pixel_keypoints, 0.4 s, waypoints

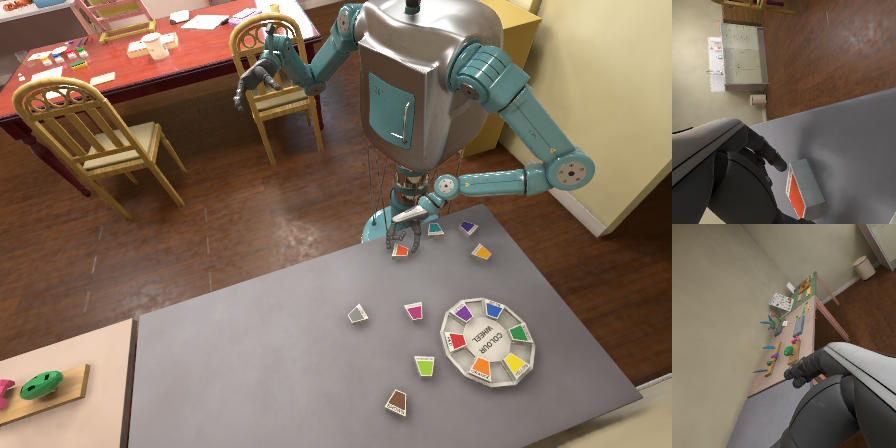R -218 -357 889, 31 81 -49, -92 39 8, 96, tips 15 -12 123, 21 106 124, 4 106 125. L 200 70 979, -10 98 17, 96 15 -25, 40, tips 15 -9 124, 15 -84 126, 6 -44 74. Base. Camera 867, -11 -61 -79

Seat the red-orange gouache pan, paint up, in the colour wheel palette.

L569479501568538505558535498t500487500i500514500m500500500 B500500500
